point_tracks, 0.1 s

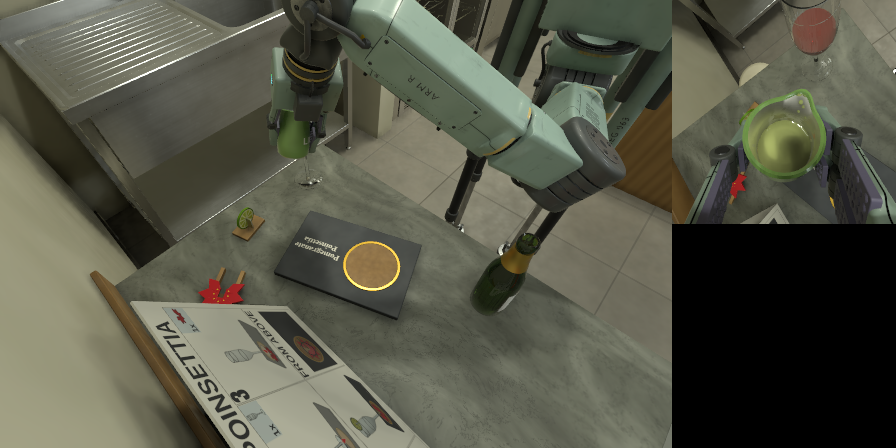R -68 -142 553, -24 34 91, 96 -4 27, 46. Base. Camera 1434, -4 -60 -80
0: (304.1, 80.5, 0.444)
1: (271.3, 133.6, 0.544)
2: (312.6, 134.7, 0.562)
base: (0.000, 0.000, 0.000)

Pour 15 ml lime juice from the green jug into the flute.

0: (330.3, 109.6, 0.434)
1: (291.2, 159.7, 0.531)
2: (325.4, 156.1, 0.552)
